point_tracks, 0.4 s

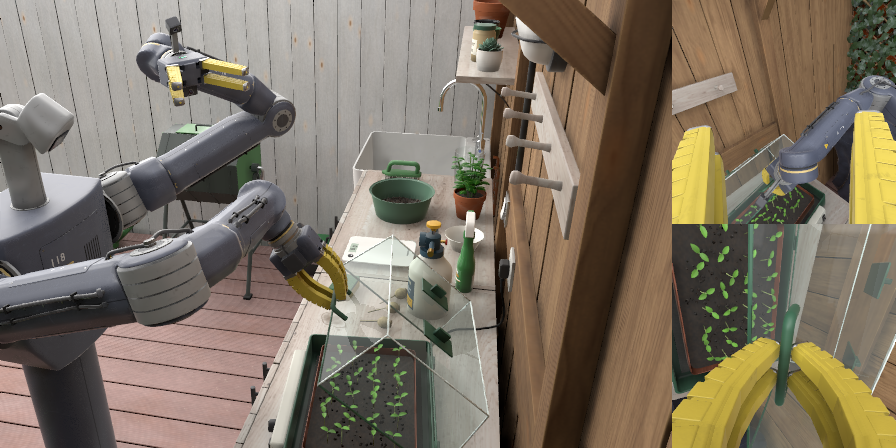R 4 145 1227, 61 74 29, 78 -51 -35, 8. L -229 -258 1181, 61 41 -68, -79 31 -53, 110. Camera 1864, 0 -90 -44
0: (298.4, 252.8, 1.192)
1: (331.3, 300.3, 1.232)
2: (342.3, 293.6, 1.222)
10: (185.0, 70.7, 1.263)
11: (181.9, 93.2, 1.147)
12: (243.5, 79.6, 1.216)

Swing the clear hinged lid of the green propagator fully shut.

0: (265.0, 288.8, 1.235)
1: (300.6, 331.9, 1.273)
2: (308.0, 327.3, 1.266)
10: (185.1, 70.8, 1.263)
11: (182.1, 93.3, 1.147)
12: (243.6, 79.7, 1.216)
